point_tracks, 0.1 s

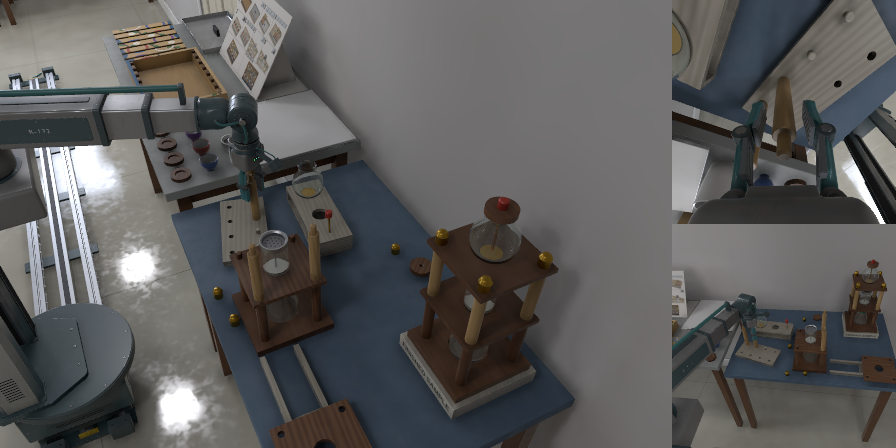R -216 -87 1447, 0 75 66, -57 54 -61, 42. Camera 1011, -1 -75 -67
0: (246.7, 150.5, 1.368)
1: (259.4, 183.3, 1.466)
2: (243.5, 195.4, 1.429)

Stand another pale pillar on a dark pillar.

0: (246.6, 150.7, 1.368)
1: (255.8, 186.2, 1.458)
2: (247.2, 192.8, 1.437)
